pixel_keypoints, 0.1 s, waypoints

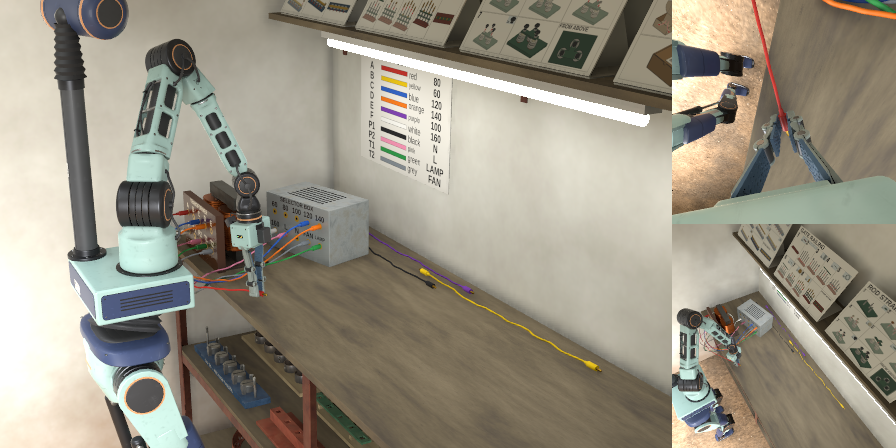R -205 164 2440, 7 96 28, 51 -28 81, 12. Base. Camera 966, -1 -95 -31

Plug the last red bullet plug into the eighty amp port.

R418498498420566500424563496 B500499500
